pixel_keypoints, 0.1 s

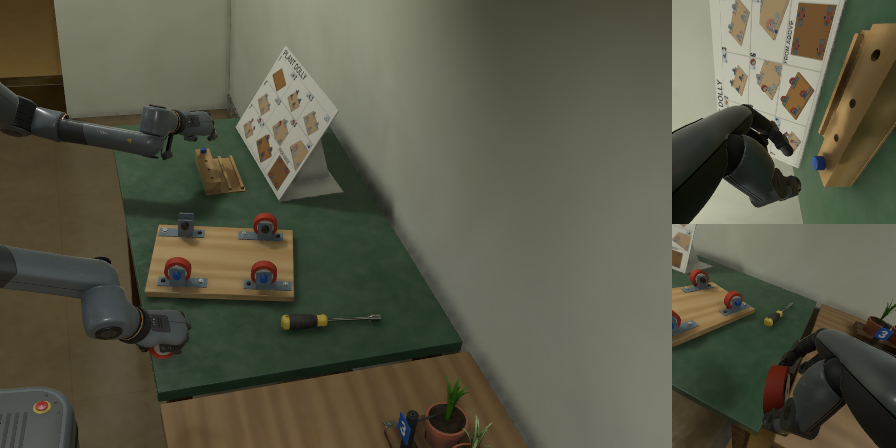R -326 224 1495, -21 54 81, 93 -14 34, 34, tips 16 12 124, 27 80 125, 6 45 64, -14 43 56. L -378 -247 2229, -10 15 98, -96 24 -14, 14, tips 17 -25 124, 25 -67 125, 6 -43 75, -13 -40 67. Base. Camera 2022, 9 -81 -58

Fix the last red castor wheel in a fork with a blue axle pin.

R331632500319677502339671498t508544486i496456483m500500500r500500500 L363351500362370500371367500t500500500i500500500m500500500r500499499 B500500500
